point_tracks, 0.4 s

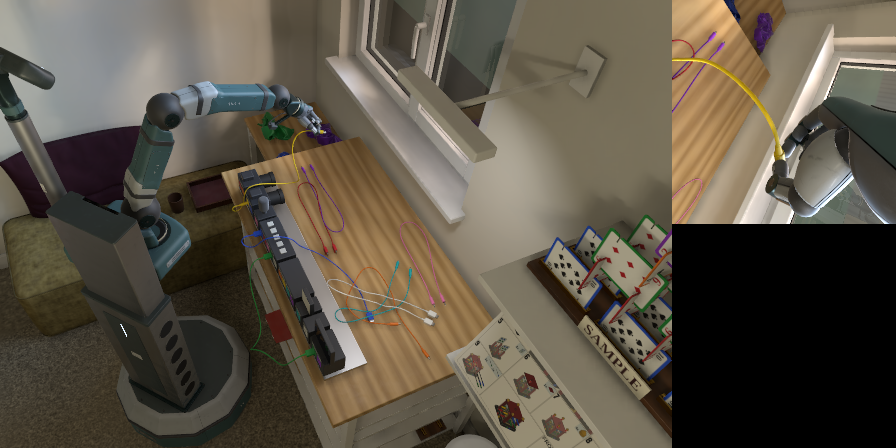R -52 -315 1813, 64 65 40, 7 -57 82, 1, tips 17 35 107, 19 56 108, 7 45 63. Base. Camera 2351, 4 -66 -75
0: (296.5, 105.3, 1.765)
1: (319.6, 132.7, 1.805)
2: (320.2, 130.1, 1.822)
3: (0.017, 0.035, 0.107)
4: (0.019, 0.056, 0.108)
5: (0.007, 0.045, 0.063)
base: (0.000, 0.000, 0.000)

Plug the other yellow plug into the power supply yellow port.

0: (296.5, 105.3, 1.765)
1: (319.6, 132.6, 1.805)
2: (320.1, 130.1, 1.821)
3: (0.020, 0.049, 0.098)
4: (0.021, 0.042, 0.099)
base: (-0.032, 0.000, 0.000)
